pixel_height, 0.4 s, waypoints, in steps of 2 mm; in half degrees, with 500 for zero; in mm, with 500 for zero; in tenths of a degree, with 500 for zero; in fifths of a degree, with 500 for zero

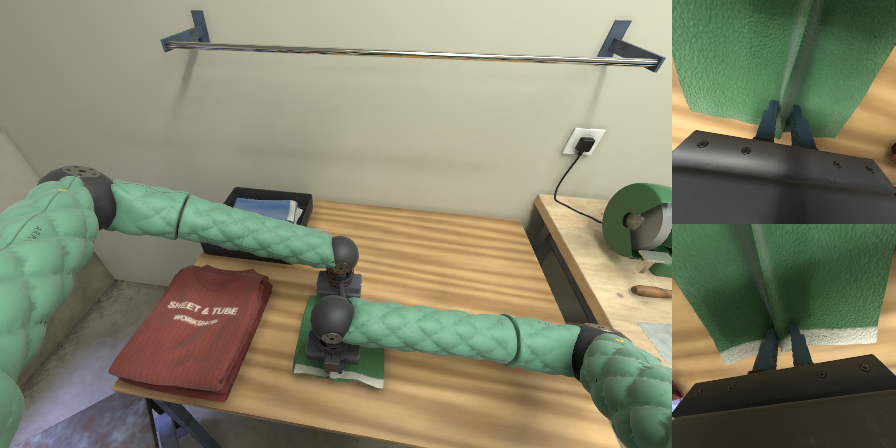R -5 733 320, 0 100 0, 99 0 -11, 19. L 9 733 486, 0 100 0, -99 0 11, 19. Base. Head 0 41. Camera 1532, 0 66 75, 100 0 0

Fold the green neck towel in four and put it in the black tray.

R333367398500500500488 L338306398500500500487 B500500500 E501500
